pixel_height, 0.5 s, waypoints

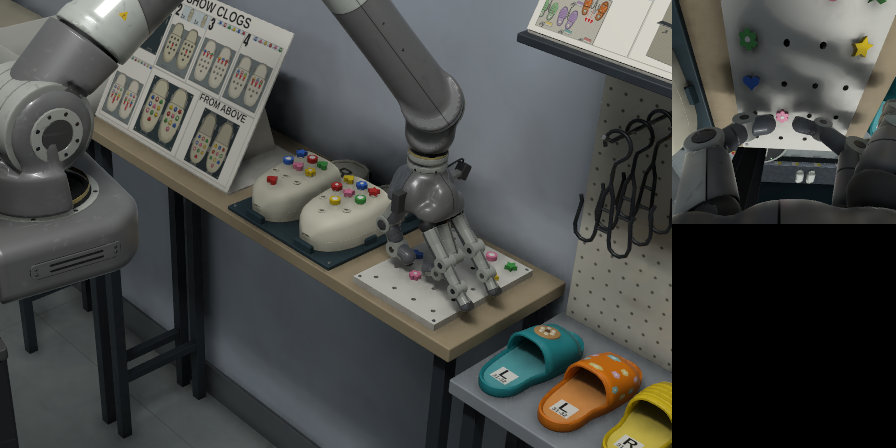R 158 922 1456, -1 100 0, 69 0 -73, 20, tips 0 -22 158, 30 124 157, 0 21 160, -30 123 159. Camera 941, 2 50 86, 100 -4 0

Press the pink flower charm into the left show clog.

R415272008500501499499t500500500i500500500m500499499r500502498
